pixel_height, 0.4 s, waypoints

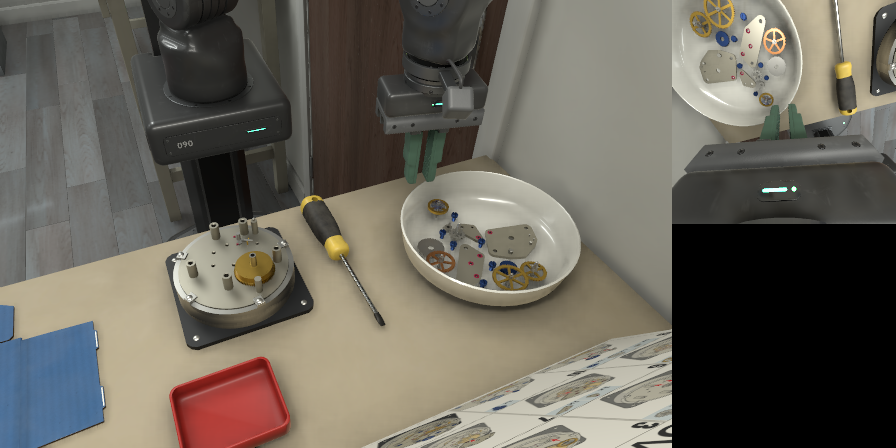R 106 392 510, 0 100 0, -98 0 -18, 12. Camera 485, 0 69 73, 100 -1 0

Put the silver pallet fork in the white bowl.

R307187098500525500500
